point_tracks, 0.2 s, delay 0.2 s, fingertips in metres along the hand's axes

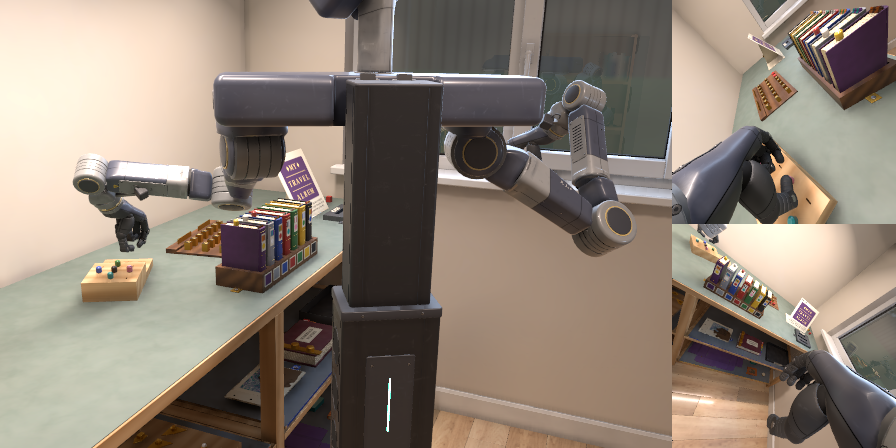R 430 -108 1488, -4 91 40, -72 -31 62, 50, tips 15 14 124, 21 79 125, 4 79 125, -13 80 122, -27 82 109. L -479 64 1497, -1 96 28, -26 27 -93, 9, tips 18 -30 106, 18 -64 108, 7 -43 74, -10 -40 66, -22 -39 59. Base. Camera 590, 2 -96 -28
0: (524.8, 127.9, 1.439)
1: (530.2, 181.3, 1.466)
2: (503.6, 173.6, 1.509)
3 thumb: (0.015, 0.014, 0.124)
4 index: (0.021, 0.079, 0.125)
5 middle: (0.004, 0.079, 0.125)
6 ring: (-0.013, 0.080, 0.122)
7 little: (-0.027, 0.082, 0.109)
10: (129.9, 200.9, 1.464)
11: (130.4, 251.6, 1.484)
12: (137.2, 247.9, 1.511)
13 thumb: (0.018, -0.030, 0.106)
14 index: (0.018, -0.064, 0.108)
15 middle: (0.007, -0.043, 0.074)
16 ring: (-0.010, -0.040, 0.066)
17 little: (-0.022, -0.039, 0.059)
base: (0.000, 0.000, 0.000)

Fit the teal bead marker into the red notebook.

0: (524.3, 127.9, 1.439)
1: (529.8, 181.2, 1.465)
2: (503.2, 173.6, 1.509)
4 index: (0.021, 0.080, 0.125)
10: (103.7, 218.2, 1.443)
11: (103.3, 269.3, 1.464)
12: (112.4, 265.6, 1.489)
14 index: (0.018, -0.063, 0.108)
17 little: (-0.021, -0.039, 0.059)
